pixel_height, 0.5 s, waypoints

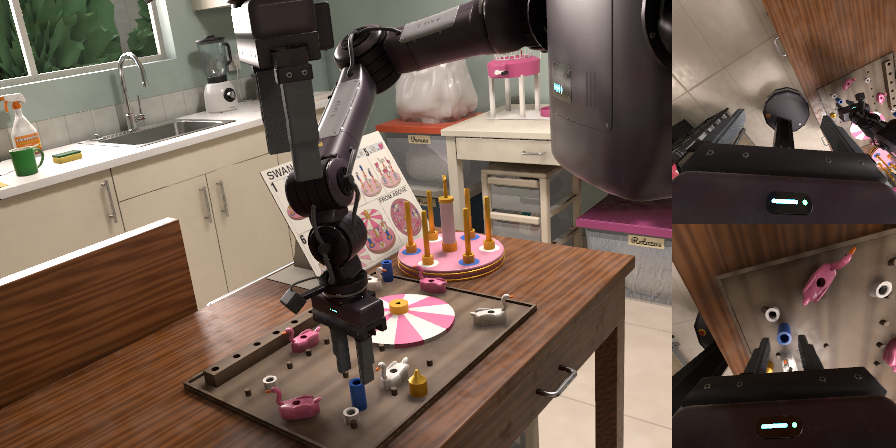R -36 511 864, 0 100 0, -65 0 76, 40. L -51 108 540, 0 100 0, -26 0 96, 110. Base. Camera 586, -4 31 95, 99 13 0

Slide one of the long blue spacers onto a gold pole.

R356387041 L290149478 B500500500
